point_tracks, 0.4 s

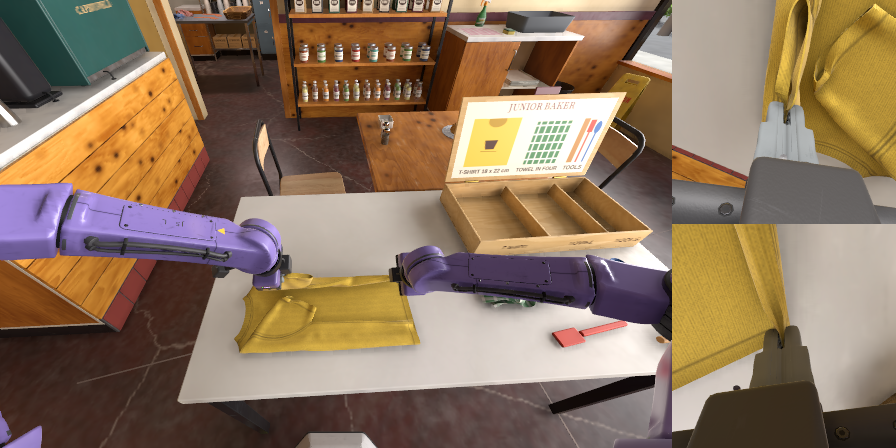R 170 142 698, -2 26 97, -5 -96 26, 3. L -141 128 631, -1 43 90, 5 90 -43, 3. Base. Head 0 46. Camera 653, 0 -70 -72
0: (412.3, 272.3, 0.582)
1: (398.9, 280.2, 0.695)
2: (397.9, 271.5, 0.701)
10: (265.2, 260.7, 0.523)
11: (276.4, 280.5, 0.626)
12: (276.9, 271.0, 0.636)
base: (0.000, 0.000, 0.000)
head: (-0.001, 0.799)

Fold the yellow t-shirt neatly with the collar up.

0: (414.1, 285.8, 0.576)
1: (399.5, 286.5, 0.693)
2: (398.9, 278.8, 0.696)
10: (264.6, 290.1, 0.508)
11: (276.5, 301.0, 0.616)
12: (276.7, 292.3, 0.623)
